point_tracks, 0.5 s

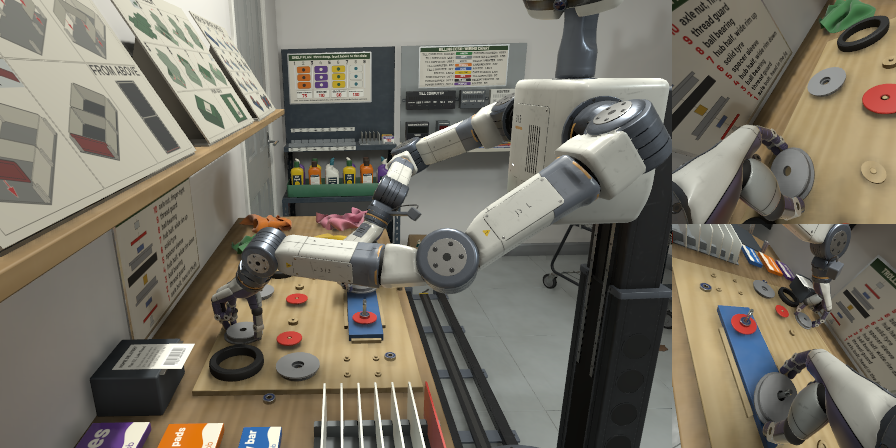R 61 135 1142, 3 95 30, -81 20 -55, 71, tips 15 4 124, 24 90 126, 6 90 125, -10 43 56, -22 42 51. L -193 216 990, 3 95 30, 79 16 -60, 70, tips 15 -4 124, 24 -89 126, 6 -90 125, -10 -40 66, -22 -39 60. Base. Camera 522, -2 -96 -29
0: (360.1, 231.9, 1.105)
1: (375.0, 274.3, 1.167)
2: (345.4, 284.1, 1.117)
3: (0.015, 0.004, 0.124)
4: (0.024, 0.090, 0.126)
5: (0.006, 0.090, 0.125)
6: (-0.010, 0.043, 0.056)
7: (-0.022, 0.042, 0.051)
10: (237.1, 273.5, 0.955)
11: (257.3, 333.0, 0.963)
12: (228.4, 320.5, 1.017)
13: (0.015, -0.004, 0.124)
14: (0.024, -0.089, 0.126)
15: (0.006, -0.090, 0.125)
16: (-0.010, -0.040, 0.066)
17: (-0.022, -0.039, 0.060)
base: (0.000, 0.000, 0.000)

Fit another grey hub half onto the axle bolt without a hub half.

0: (350.3, 211.6, 1.112)
1: (368.8, 253.7, 1.180)
2: (332.2, 264.9, 1.117)
3: (0.015, -0.008, 0.124)
4: (0.024, 0.100, 0.126)
5: (0.006, 0.100, 0.125)
6: (-0.010, 0.041, 0.064)
7: (-0.022, 0.040, 0.058)
10: (237.2, 273.7, 0.955)
11: (253.9, 331.8, 0.969)
12: (231.4, 322.0, 1.011)
13: (0.016, -0.019, 0.124)
14: (0.023, -0.083, 0.126)
15: (0.006, -0.083, 0.124)
16: (-0.010, -0.040, 0.062)
17: (-0.020, -0.040, 0.056)
